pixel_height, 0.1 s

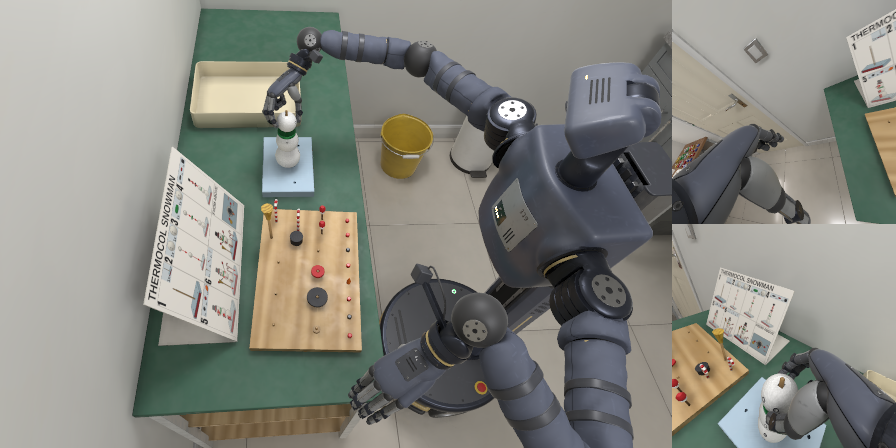R -77 880 916, 17 87 -46, -93 0 -36, 50, tips 16 14 124, 24 79 125, 6 79 125, -10 43 56, -22 42 51. L 138 740 170, 0 100 0, 88 0 48, 96, tips 15 12 123, 21 -106 124, 4 -106 125, -13 -107 122, -28 -104 102. Base. Camera 1090, 6 84 54, 100 -7 0

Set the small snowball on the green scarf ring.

R285121202500500500485t501515498i499493499m500493499r500500500l501500500 L384379349
